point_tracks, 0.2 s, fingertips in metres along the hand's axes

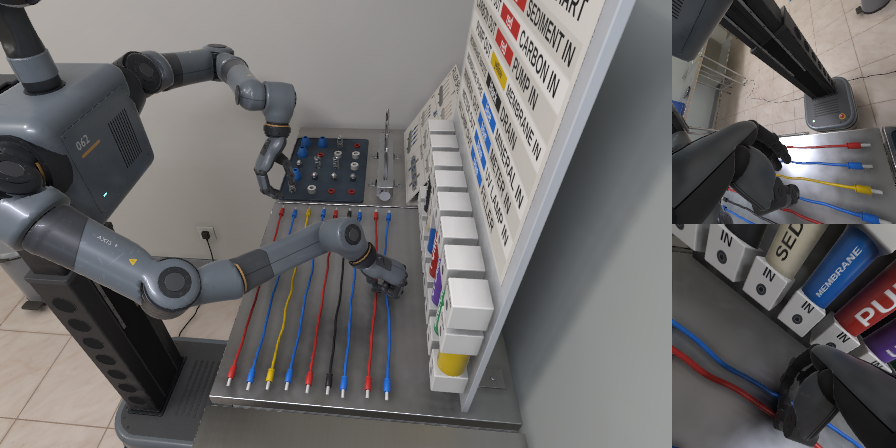R 125 163 997, 3 75 66, 99 6 -11, 0, tips 17 35 108, 24 51 109, 6 44 67, -13 41 59. L -135 -97 1066, 45 71 55, 77 -62 17, 29, tips 17 -24 123, 26 -69 125, 6 -70 125, -15 -70 121. Base. Camera 791, -3 -74 -67
0: (389.6, 256.2, 0.917)
1: (382.5, 290.4, 0.998)
2: (390.8, 291.0, 0.996)
3 thumb: (0.017, 0.035, 0.108)
4 index: (0.024, 0.051, 0.109)
5 middle: (0.006, 0.044, 0.067)
6 ring: (-0.013, 0.041, 0.059)
10: (257.2, 147.7, 1.000)
11: (290.2, 179.5, 1.070)
12: (275.2, 191.0, 1.062)
13 thumb: (0.017, -0.024, 0.123)
14 index: (0.026, -0.069, 0.125)
15 middle: (0.006, -0.070, 0.125)
16 ring: (-0.015, -0.070, 0.121)
base: (0.000, 0.000, 0.000)

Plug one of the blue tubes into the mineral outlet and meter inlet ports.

0: (389.7, 257.1, 0.919)
1: (382.4, 291.2, 0.999)
2: (391.0, 291.9, 0.997)
3 thumb: (0.019, 0.049, 0.101)
4 index: (0.023, 0.039, 0.101)
5 middle: (0.006, 0.044, 0.064)
6 ring: (-0.013, 0.041, 0.058)
10: (257.6, 147.9, 1.000)
11: (290.5, 179.7, 1.070)
12: (275.6, 191.1, 1.062)
13 thumb: (0.017, -0.023, 0.124)
15 middle: (0.006, -0.069, 0.125)
